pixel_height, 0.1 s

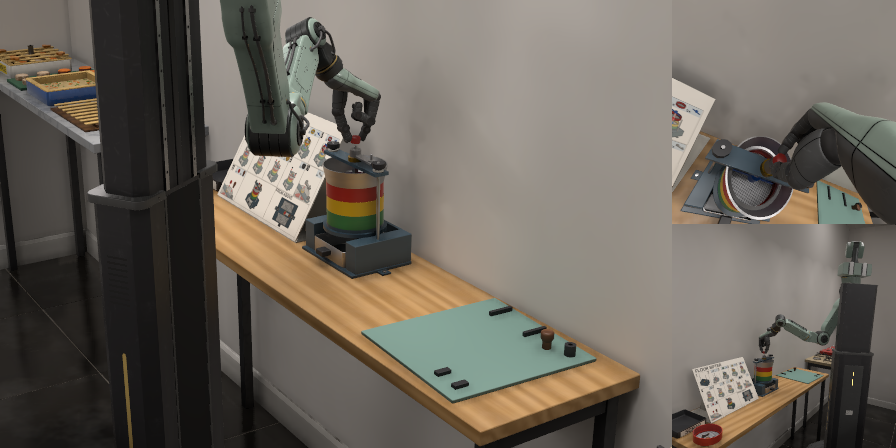R 42 669 2393, -1 100 0, 94 1 35, 5, tips 21 39 148, 22 74 150, 8 54 76, -14 51 67. Base. Camera 966, 0 35 94, 100 0 0

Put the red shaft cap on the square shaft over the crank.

R354134296499500499495t503518494i502482494m500499501r500500500
